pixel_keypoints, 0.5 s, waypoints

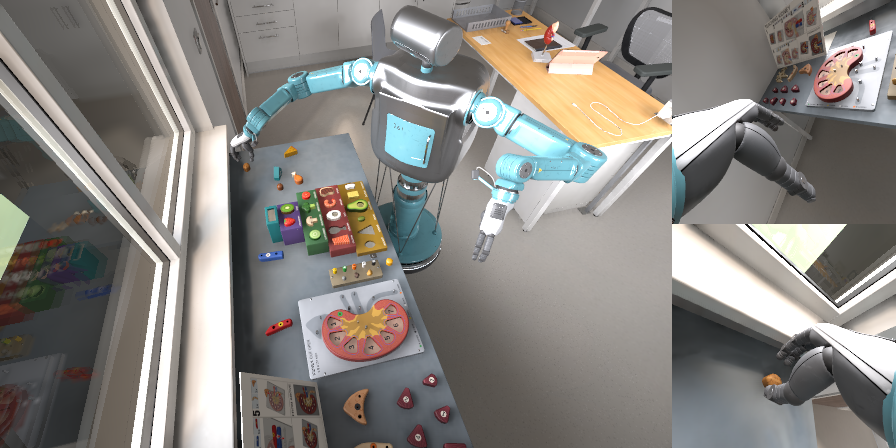R -395 -286 1421, 4 61 79, -98 -12 15, 44, tips 15 18 124, 24 76 126, 6 76 125. L 413 48 940, 3 61 79, 37 -74 56, 96, tips 15 12 123, 21 -106 124, 4 -106 125. Base. Camera 1032, -4 -61 -79

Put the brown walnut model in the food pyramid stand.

R401374545415408540401404544t500499500i500500500m500500500 L656484501 B500500500
